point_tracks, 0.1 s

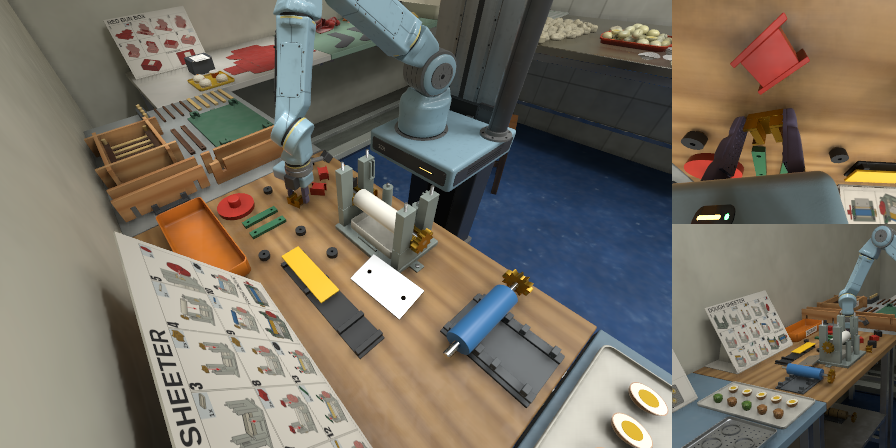R -86 -71 820, 6 71 70, 83 36 -43, 41. Base. Camera 539, -6 -71 -70
0: (296.5, 159.0, 0.735)
1: (294.6, 193.4, 0.833)
2: (312.3, 200.6, 0.806)
base: (0.000, 0.000, 0.000)

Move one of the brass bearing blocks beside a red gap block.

0: (296.6, 159.4, 0.736)
1: (293.2, 193.1, 0.836)
2: (313.9, 201.6, 0.805)
